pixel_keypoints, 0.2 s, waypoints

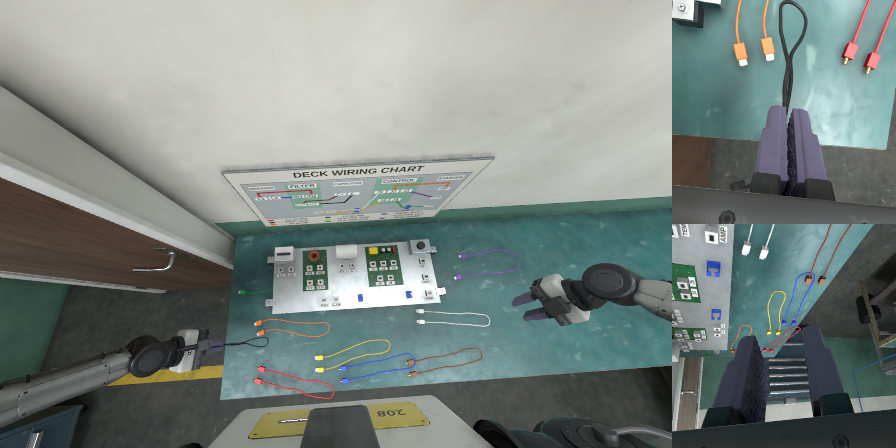R 480 213 573, -44 54 72, 48 82 -31, 28. L -355 359 663, 52 30 80, 0 93 -36, 3. Base. Head -4 69. Camera 901, 0 -36 -93

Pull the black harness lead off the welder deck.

R744601500 L347700500389694503390686498 B500500500
